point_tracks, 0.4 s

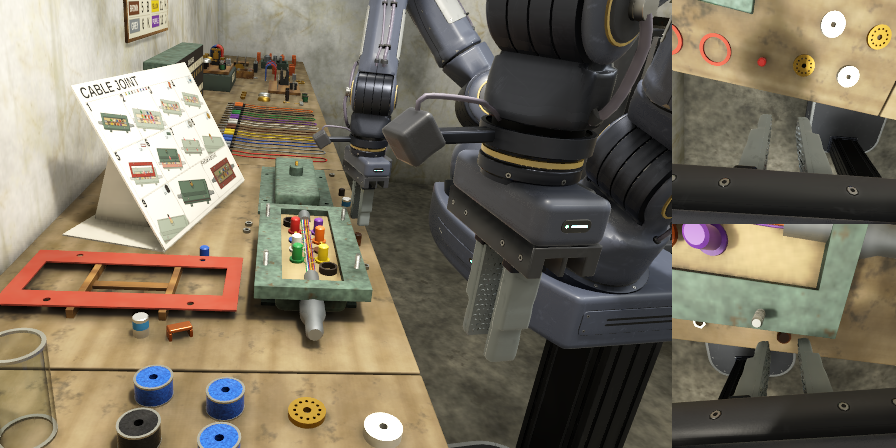R 45 -16 1016, -9 92 38, -32 -39 86, 26. L 112 77 395, -9 92 38, -24 -39 89, 23. Base. Camera 427, 9 -92 -38
0: (366.1, 152.4, 0.969)
1: (363.4, 219.2, 0.996)
2: (354.6, 210.0, 1.035)
10: (525.7, 171.7, 0.350)
11: (475.5, 313.5, 0.414)
12: (504.3, 346.7, 0.376)
base: (0.000, 0.000, 0.000)

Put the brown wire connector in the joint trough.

0: (364.0, 172.2, 0.983)
1: (361.3, 237.6, 1.009)
2: (352.8, 227.8, 1.049)
10: (525.9, 171.8, 0.350)
11: (475.7, 313.6, 0.414)
12: (504.5, 346.8, 0.376)
